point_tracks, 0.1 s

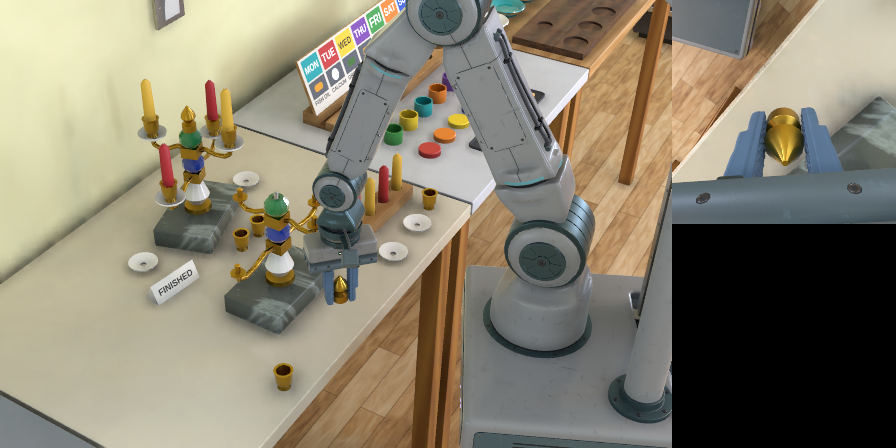R 7 116 1630, 0 80 60, -97 16 -20, 26. Base. Camera 1153, -1 -80 -60
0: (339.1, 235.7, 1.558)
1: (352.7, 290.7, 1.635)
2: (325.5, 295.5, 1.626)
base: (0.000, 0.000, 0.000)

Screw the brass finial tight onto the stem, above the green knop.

0: (330.3, 213.7, 1.517)
1: (342.2, 271.6, 1.593)
2: (319.7, 275.6, 1.586)
